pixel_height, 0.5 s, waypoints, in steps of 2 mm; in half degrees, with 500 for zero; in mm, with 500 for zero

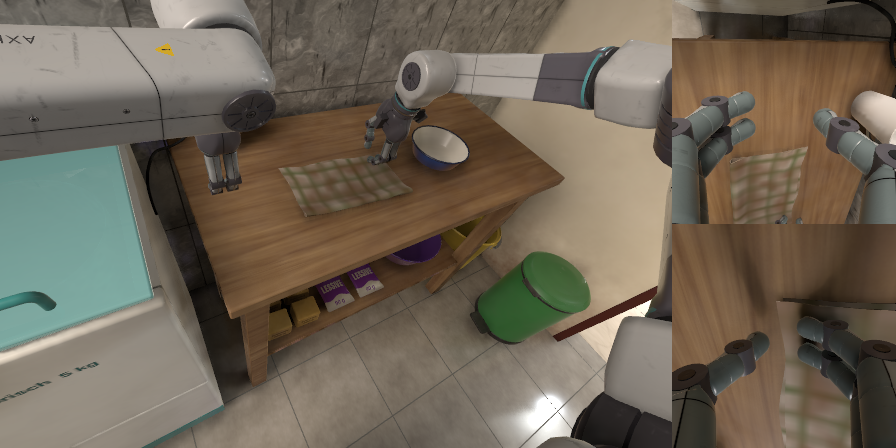R 175 462 620, -14 96 26, 45 30 -84, 21, tips 0 -20 146, 12 18 146, -12 18 146. L -126 350 374, -14 96 26, -45 -29 84, 45, tips 0 32 145, 12 -30 147, -12 -30 147. Camera 1223, 14 77 63, 98 -18 0

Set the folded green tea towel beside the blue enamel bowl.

R387144380500500500502t500500500i500504501m500503501 L214164437500500500501t500500500i500500500m500500500
